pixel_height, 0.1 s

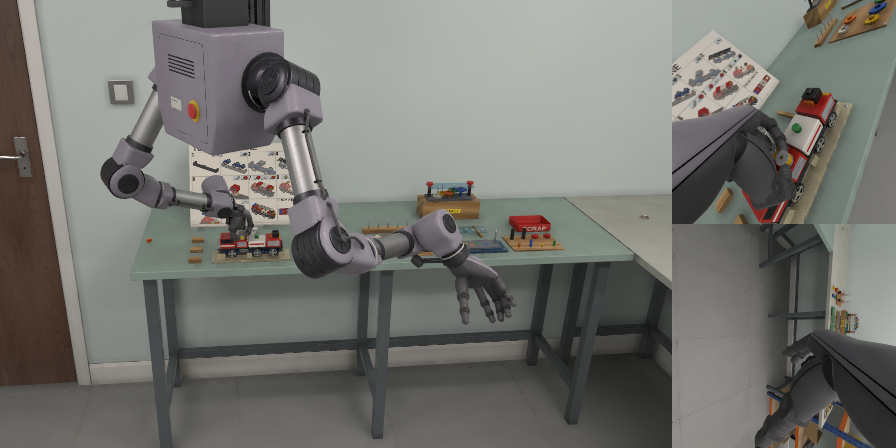R 336 742 1243, 20 76 -62, 74 30 61, 96, tips 15 -12 123, 26 105 124, 5 106 125, -16 106 122, -40 102 103. L -284 865 1906, 0 100 -1, -42 -1 -91, 7, tips 15 -30 108, 22 -58 110, 5 -45 63, -12 -42 56, -28 -40 51. Base. Camera 934, 1 39 92, 100 -2 0

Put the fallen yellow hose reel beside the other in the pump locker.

Rt500500500i500500500r500500500 L240238070500500500501t500501500i500499500m500500500r500501500l500500500 B500500500
